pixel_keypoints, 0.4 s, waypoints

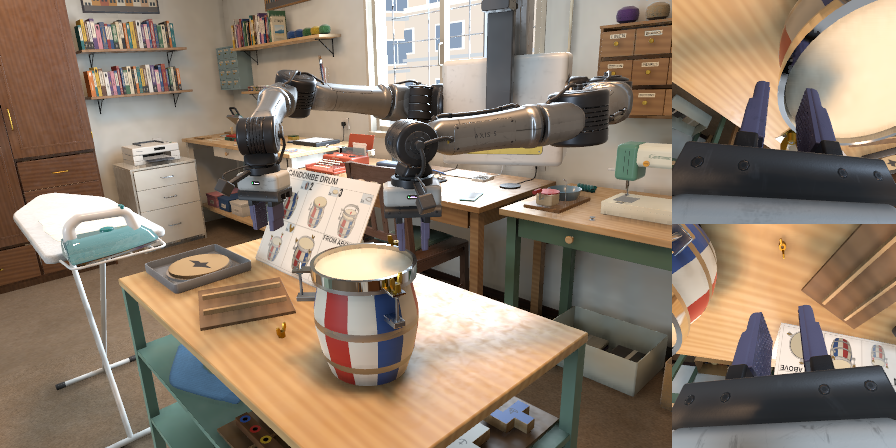R -136 -3 1010, 7 96 29, -89 -7 45, 28. L 136 30 881, 7 95 30, -99 3 13, 28. Base. Camera 536, -7 -96 -29

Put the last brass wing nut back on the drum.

R434522542450604542431600541 L575424501563524500590523501 B500500500
